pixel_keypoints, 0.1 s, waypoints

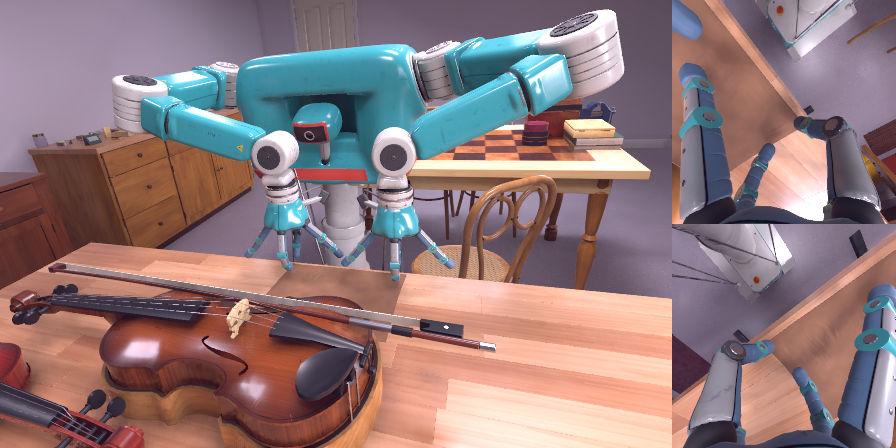R -86 69 759, 9 91 40, -19 41 -89, 33, tips 0 -24 123, 96 0 109, 0 23 123, -93 0 112. L 110 79 693, 9 91 41, 19 -42 89, 34, tips 0 23 123, 93 0 111, 0 -24 123, -94 0 111. Camera 390, -9 -91 -41

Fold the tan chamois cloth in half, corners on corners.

R448475507461547510452569503t500500499i500500500m500500500r497500497 L557483506560562509558587503t500500499i504500496m500500500r497500498
